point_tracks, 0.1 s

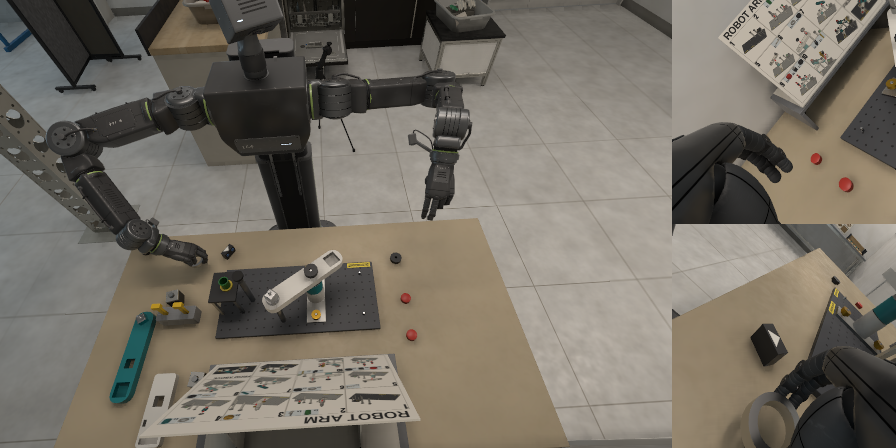R -460 117 1003, 3 59 81, 100 -6 0, 42, tips 13 11 105, 20 66 106, 5 65 105, -8 35 48, -18 35 43. L 231 -46 776, 4 58 81, 20 -80 57, 51, tips 13 -8 105, 20 -71 105, 5 -71 105, -8 -34 55, -18 -33 50. Base. Camera 899, -3 -58 -81
0: (178.1, 238.8, 0.906)
1: (185.0, 259.4, 1.002)
2: (204.0, 258.2, 1.003)
3: (0.013, 0.011, 0.105)
4: (0.020, 0.066, 0.106)
5: (0.005, 0.065, 0.105)
6: (-0.008, 0.035, 0.048)
7: (-0.018, 0.035, 0.043)
10: (437.4, 170.5, 0.679)
11: (426.7, 194.4, 0.796)
12: (425.9, 215.8, 0.756)
13: (0.013, -0.008, 0.105)
14: (0.020, -0.071, 0.105)
15: (0.005, -0.071, 0.105)
16: (-0.008, -0.034, 0.055)
17: (-0.018, -0.033, 0.050)
base: (0.000, 0.000, 0.000)

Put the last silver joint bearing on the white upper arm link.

0: (177.3, 233.7, 0.852)
1: (186.9, 255.4, 0.950)
2: (202.2, 254.7, 0.950)
3: (0.014, 0.033, 0.100)
4: (0.019, 0.056, 0.104)
5: (0.005, 0.055, 0.103)
6: (-0.009, 0.036, 0.047)
7: (-0.018, 0.035, 0.044)
10: (437.6, 170.6, 0.679)
11: (426.8, 194.5, 0.796)
12: (426.0, 215.8, 0.756)
14: (0.020, -0.072, 0.105)
